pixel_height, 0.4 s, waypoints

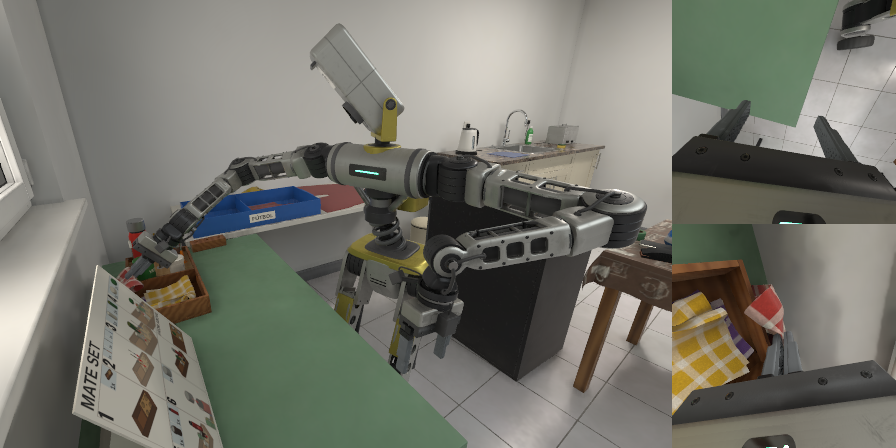R -588 463 823, -65 65 -40, -55 -76 -34, 3. L 160 455 491, -12 99 -7, 85 14 52, 90. Base. Camera 592, 0 35 94, 100 1 0

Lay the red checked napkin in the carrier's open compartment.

R165279089509500486502 L421356137 B500500500
